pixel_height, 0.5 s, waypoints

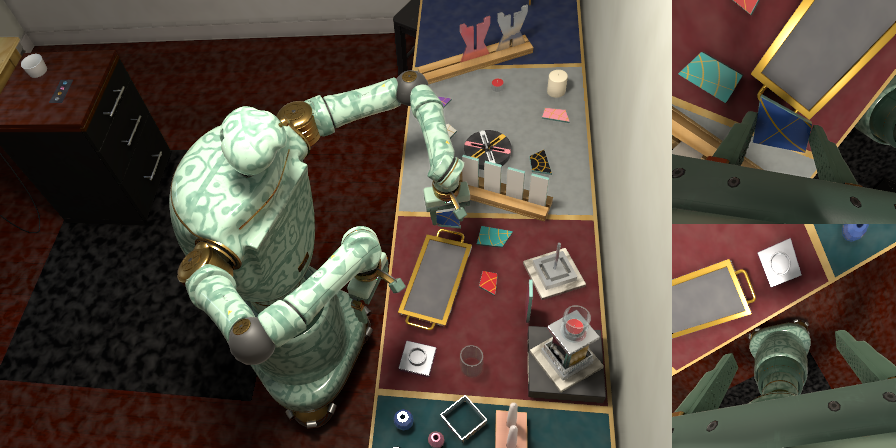R -145 1386 764, 0 100 0, -43 0 -90, 110. L 47 1508 1049, -1 100 1, -100 -1 -8, 59. Base. Camera 1635, -14 81 57, 99 17 0

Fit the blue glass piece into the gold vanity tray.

R372296249500500500500 L451245052499553500494 B500500500
